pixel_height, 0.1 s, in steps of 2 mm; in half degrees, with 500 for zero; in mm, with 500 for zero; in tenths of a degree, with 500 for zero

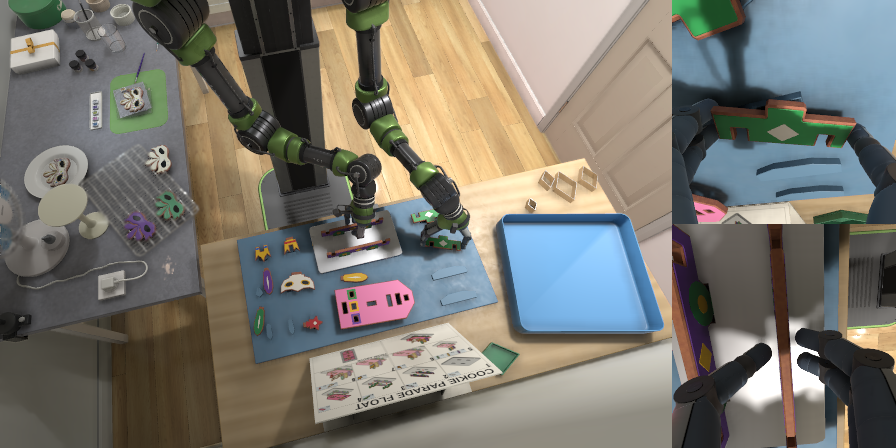R 40 1114 466, -19 98 -1, -25 -4 97, 20, tips 0 -19 146, 12 18 146, -12 18 146. L 324 1141 419, -4 96 -27, 99 0 -15, 108, tips 0 62 146, 12 -63 147, -12 -63 147. Base. Camera 1172, -1 92 39, 100 1 0

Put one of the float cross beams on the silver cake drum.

R352225031500500500501t500500500i500500500m500500500 L442242021500500500485t500495501i500504501m500504501 B500500500
